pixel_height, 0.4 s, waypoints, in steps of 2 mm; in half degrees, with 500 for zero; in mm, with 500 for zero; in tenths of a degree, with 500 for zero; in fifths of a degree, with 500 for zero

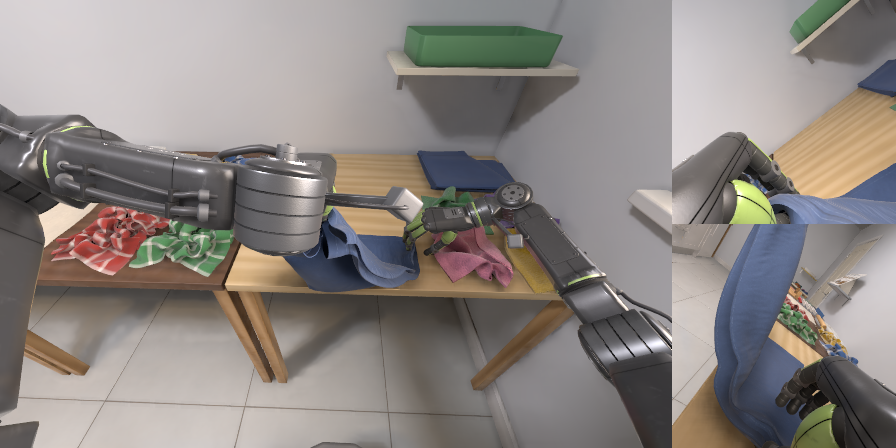R 205 479 440, -35 94 5, -93 -35 9, 35, tips 15 22 124, 21 72 125, 4 72 125, -13 73 122, -27 74 109. L -20 262 334, 2 92 40, -5 40 -91, 2, tips 13 -30 123, 21 -47 124, 7 -48 126, -12 -47 122, -28 -89 109. Base. Head 2 42. Camera 1312, 0 67 74, 100 0 0

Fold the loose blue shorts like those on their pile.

R434243428499511491499t500500500i500500500m500500500r500499499l500500500 L323204525500500500498t505474490i498516492m498510494r500500500l500500500 B500500500 E500499
